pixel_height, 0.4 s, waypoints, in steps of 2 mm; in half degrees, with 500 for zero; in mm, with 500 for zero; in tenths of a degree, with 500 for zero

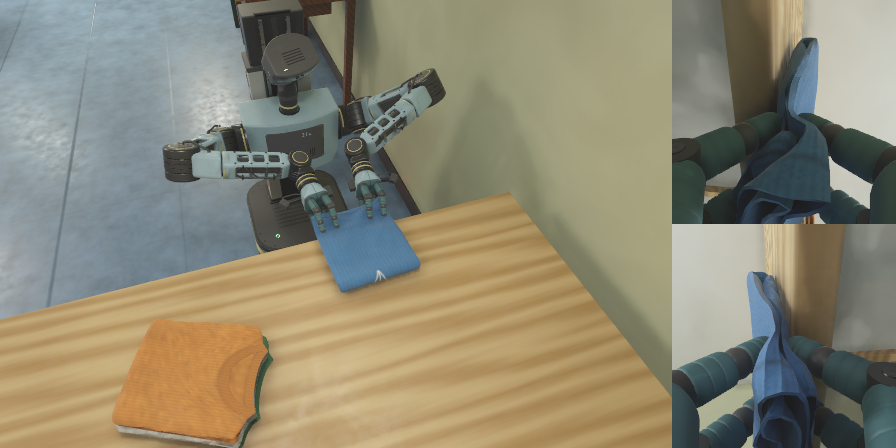R -9 760 557, 40 10 -91, -3 99 10, 2, tips 18 -11 128, 19 7 128, -19 9 128, -19 -10 128. L 113 759 597, 20 10 -97, 3 -99 -10, 3, tips 18 12 128, 19 -7 127, -19 -10 128, -19 9 128. Base. Camera 1567, 1 80 60, 100 -1 0

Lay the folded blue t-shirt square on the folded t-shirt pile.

R328201455500500500498t500521488i500471480m500469479r500532478 L380188455500500500497t500479489i500529481m500531478r500468478
